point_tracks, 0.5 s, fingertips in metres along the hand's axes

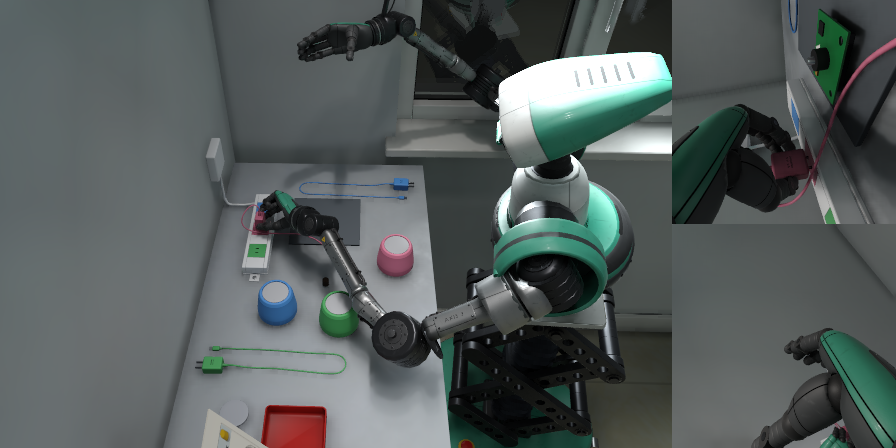R -23 -382 1330, -40 68 -61, -91 -28 29, 96, tips 15 -12 123, 21 106 124, 4 106 125, -13 107 122, -28 104 102. L -182 -9 1502, -84 31 45, -5 78 -63, 24, tips 12 -28 124, 24 -66 125, 6 -68 125, -10 -43 56, -22 -42 51. Base. Camera 1962, -1 -71 -71
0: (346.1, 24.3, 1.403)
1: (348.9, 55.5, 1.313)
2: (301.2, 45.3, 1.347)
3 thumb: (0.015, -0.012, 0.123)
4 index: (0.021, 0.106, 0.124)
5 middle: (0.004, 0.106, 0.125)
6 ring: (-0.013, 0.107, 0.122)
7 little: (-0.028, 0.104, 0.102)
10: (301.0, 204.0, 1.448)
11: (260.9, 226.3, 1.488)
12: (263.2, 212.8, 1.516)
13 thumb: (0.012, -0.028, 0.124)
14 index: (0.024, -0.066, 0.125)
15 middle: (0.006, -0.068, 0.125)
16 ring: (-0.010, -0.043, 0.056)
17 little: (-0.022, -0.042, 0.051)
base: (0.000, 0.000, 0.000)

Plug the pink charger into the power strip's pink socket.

0: (345.2, 24.6, 1.404)
1: (347.9, 55.8, 1.314)
2: (300.3, 45.7, 1.348)
10: (300.9, 213.7, 1.468)
11: (262.1, 233.8, 1.513)
12: (263.5, 224.9, 1.531)
13 thumb: (0.022, -0.077, 0.096)
14 index: (0.020, -0.037, 0.113)
15 middle: (0.005, -0.045, 0.114)
16 ring: (-0.011, -0.043, 0.055)
17 little: (-0.021, -0.041, 0.051)
